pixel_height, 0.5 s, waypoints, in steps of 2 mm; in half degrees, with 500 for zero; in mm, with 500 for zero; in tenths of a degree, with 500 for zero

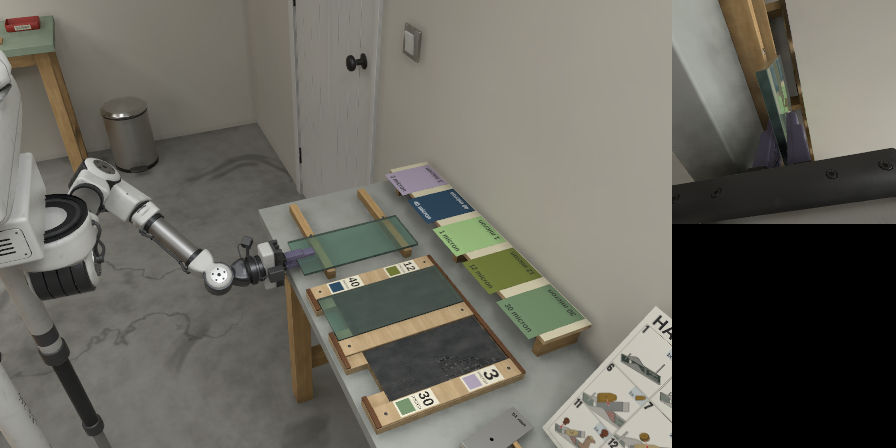R -60 883 1005, 92 0 39, 0 -100 0, 8. Base. Camera 1732, 0 62 79, 100 -1 0

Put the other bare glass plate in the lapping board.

R311256436501500498492
